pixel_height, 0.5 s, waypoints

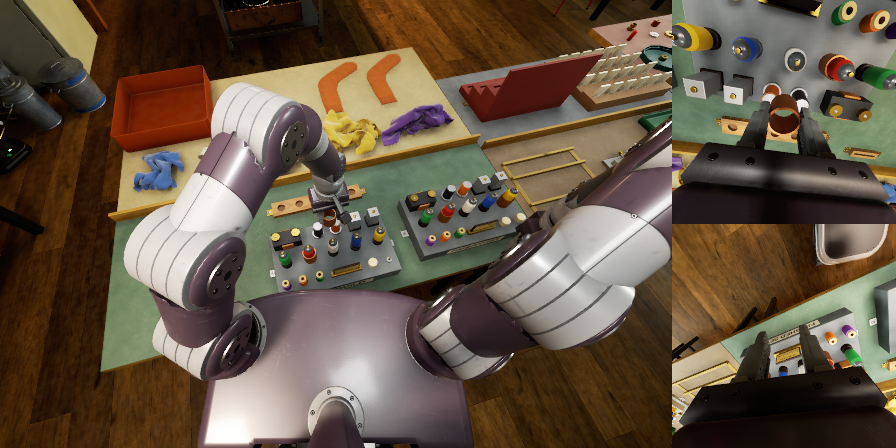R 449 635 263, 1 100 1, -100 1 -1, 41. L -20 690 390, -1 100 0, -96 -1 -27, 39. Base. Head 0 62. Camera 866, 0 88 47, 100 0 0

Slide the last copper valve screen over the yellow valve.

R520249231 L384218195500500499490 B500500500 E500500
